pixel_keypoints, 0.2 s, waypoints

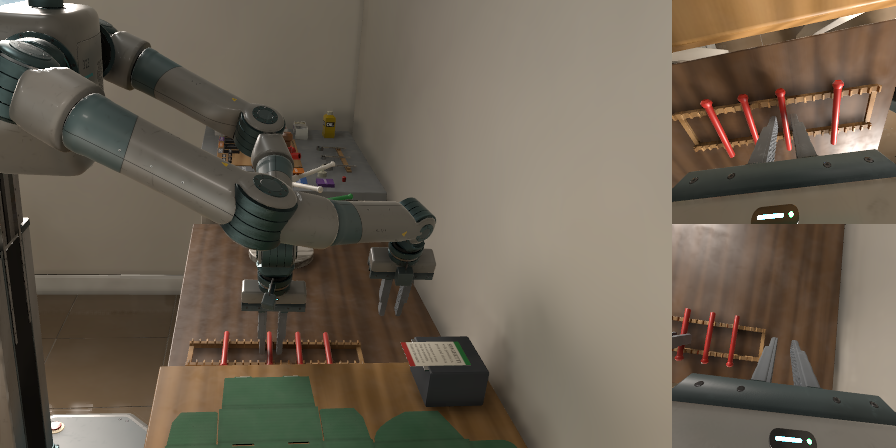R 118 184 1373, -11 73 67, 99 3 12, 25. L -141 265 1360, -10 84 53, -99 -3 -13, 25. Base. Camera 803, 8 -92 -38

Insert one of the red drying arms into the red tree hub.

R562568500542624500564624500 L436625503429689504439689502 B500500500
